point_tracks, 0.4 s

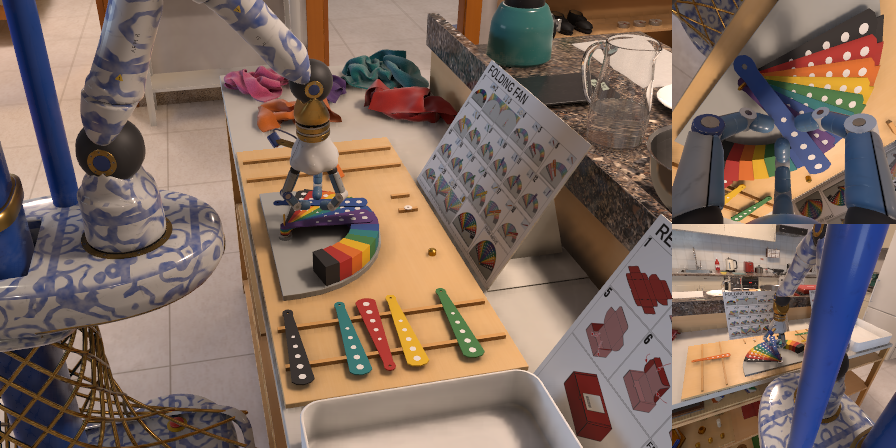R -37 -35 1378, 2 82 58, 89 -27 35, 25, tips 0 -21 132, 19 10 133, -17 8 132. Base. Camera 1573, -2 -85 -52
0: (312.9, 148.5, 1.309)
1: (304.7, 207.6, 1.370)
2: (326.1, 201.3, 1.386)
3: (0.000, -0.021, 0.132)
4: (0.019, 0.010, 0.133)
5: (-0.017, 0.008, 0.132)
base: (0.000, 0.000, 0.000)

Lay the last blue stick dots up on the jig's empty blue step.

0: (312.6, 151.6, 1.308)
1: (307.7, 209.8, 1.371)
2: (322.3, 205.7, 1.381)
3: (0.000, -0.019, 0.131)
4: (0.012, 0.007, 0.130)
5: (-0.013, 0.007, 0.130)
